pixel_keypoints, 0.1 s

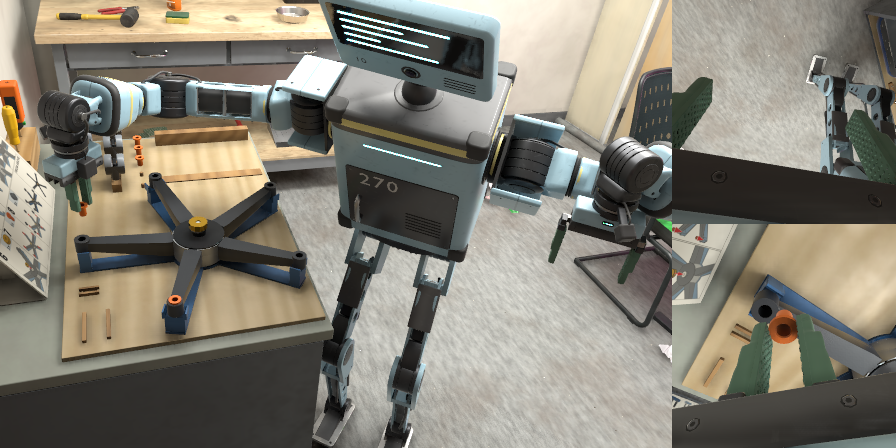R -535 -46 1289, -9 81 59, 42 -50 75, 22. L 449 74 1097, -9 81 58, -92 -29 25, 110. Base. Camera 930, 9 -81 -58

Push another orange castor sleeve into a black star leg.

R233407490239485497246478484 L772478500712544500786577500 B500500500
